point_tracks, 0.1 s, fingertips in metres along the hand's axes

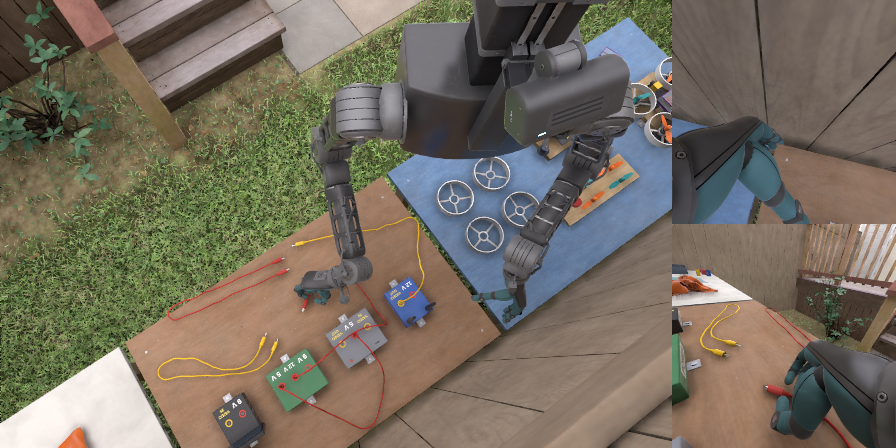R -76 232 1499, -14 66 74, -94 -32 11, 10, tips 17 29 106, 17 65 108, 7 44 74, -10 40 66. L 421 229 1339, -56 47 68, -80 -52 -29, 96, tips 15 12 123, 21 -106 124, 4 -106 125, -13 -107 122. Base. Camera 1530, -2 -28 -96
0: (314.2, 276.5, 1.410)
1: (314.5, 301.0, 1.497)
2: (305.2, 297.6, 1.501)
3 thumb: (0.017, 0.029, 0.106)
4 index: (0.017, 0.065, 0.108)
5 middle: (0.007, 0.044, 0.074)
6 ring: (-0.010, 0.040, 0.066)
10: (526.6, 290.7, 1.257)
11: (474.9, 297.1, 1.322)
12: (505.2, 317.4, 1.356)
13 thumb: (0.015, 0.012, 0.123)
14 index: (0.021, -0.106, 0.124)
15 middle: (0.004, -0.106, 0.125)
16 ring: (-0.013, -0.107, 0.122)
base: (0.000, 0.000, 0.000)

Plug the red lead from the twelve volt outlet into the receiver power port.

0: (312.5, 277.4, 1.413)
1: (313.0, 301.8, 1.500)
2: (303.6, 298.4, 1.503)
3 thumb: (0.017, 0.028, 0.106)
5 middle: (0.007, 0.044, 0.073)
6 ring: (-0.010, 0.040, 0.065)
